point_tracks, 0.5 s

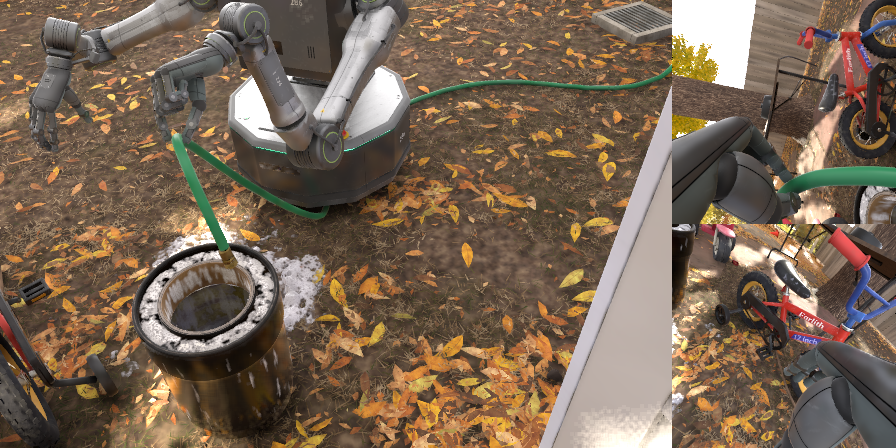R -708 -246 1524, 7 73 68, -40 65 -65, 114, tips 18 -13 147, 25 124 148, 5 125 149, -15 125 145, -33 123 122. L -295 -167 1053, -4 100 -5, 95 5 30, 6, tips 19 -38 149, 19 -71 150, 8 -53 75, -12 -51 67, -26 -50 61. Camera 1205, -7 -73 -68
0: (50.7, 90.9, 1.442)
1: (86.3, 117.5, 1.568)
2: (51.1, 144.9, 1.481)
3: (0.018, -0.013, 0.147)
4: (0.025, 0.124, 0.148)
5: (0.005, 0.125, 0.149)
6: (-0.015, 0.125, 0.145)
7: (-0.033, 0.123, 0.122)
10: (178.1, 67.9, 1.059)
11: (182.1, 132.9, 1.057)
12: (167.2, 131.5, 1.049)
13: (0.019, -0.038, 0.149)
14: (0.019, -0.071, 0.150)
15: (0.008, -0.053, 0.075)
16: (-0.012, -0.051, 0.067)
17: (-0.026, -0.050, 0.061)

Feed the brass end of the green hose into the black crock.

0: (50.8, 90.8, 1.442)
1: (86.4, 117.4, 1.568)
2: (51.1, 144.8, 1.480)
10: (165.8, 72.1, 1.079)
11: (161.4, 135.7, 1.077)
12: (150.4, 133.7, 1.072)
13: (0.021, -0.069, 0.137)
14: (0.024, -0.040, 0.136)
17: (-0.025, -0.049, 0.061)
